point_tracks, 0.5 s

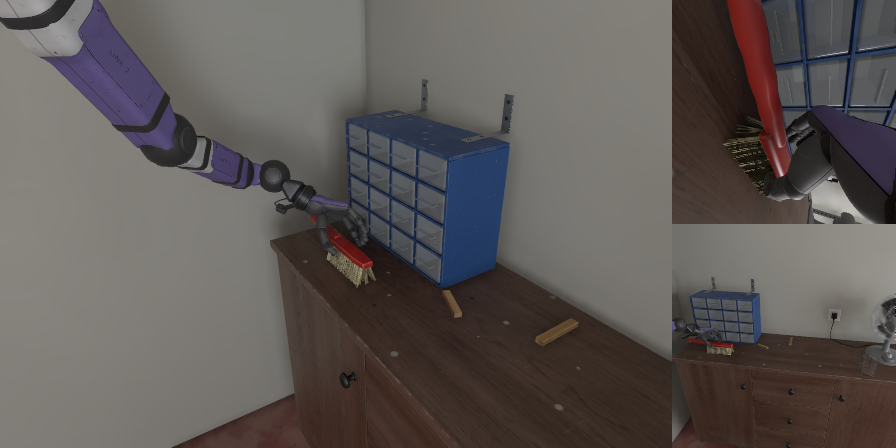R 24 51 1076, 36 92 -18, 87 -26 41, 59, tips 15 12 122, 21 86 123, 4 86 123, -12 87 119, -28 87 105. Camera 579, -5 -89 -44
0: (327.2, 198.7, 1.098)
1: (330.6, 249.2, 1.060)
2: (359.3, 239.9, 1.092)
3: (0.015, 0.012, 0.122)
4: (0.021, 0.086, 0.123)
5: (0.004, 0.086, 0.123)
6: (-0.012, 0.087, 0.119)
7: (-0.028, 0.087, 0.105)

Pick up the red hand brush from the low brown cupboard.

0: (327.3, 198.7, 1.098)
1: (334.4, 248.0, 1.064)
2: (355.8, 241.1, 1.088)
3: (0.015, 0.021, 0.122)
4: (0.021, 0.076, 0.123)
5: (0.004, 0.071, 0.123)
6: (-0.012, 0.072, 0.119)
7: (-0.028, 0.077, 0.107)
